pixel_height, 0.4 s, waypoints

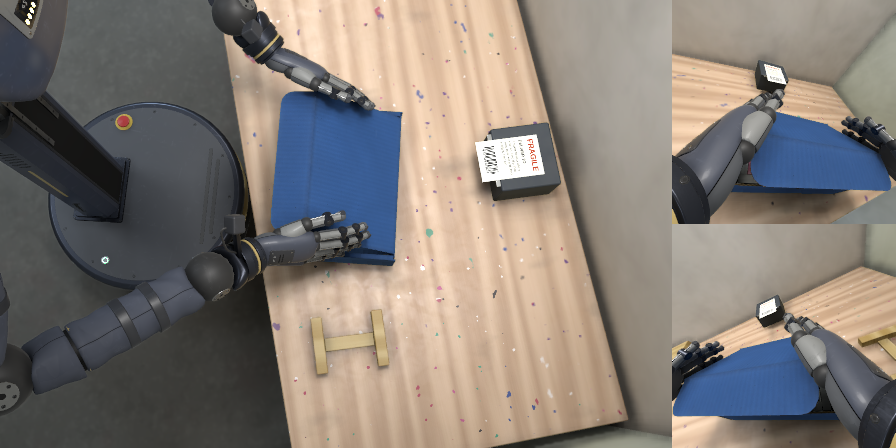R -37 1115 279, 21 53 82, 95 7 -29, 30, tips 56 104 74, 27 144 97, 5 153 102, -20 144 99, -39 123 85. L -32 1111 418, 10 53 -84, -98 -9 -17, 29, tips 55 -104 74, 26 -143 97, 4 -153 102, -19 -143 99, -40 -122 86. Base. Camera 1266, 1 98 21, 100 -1 0

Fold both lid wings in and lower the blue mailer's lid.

R309210136478482493501t500500500i500500500m500500500r502500499l500502498 L302122157518510498499m500500500r500499499l500498497 B500500500
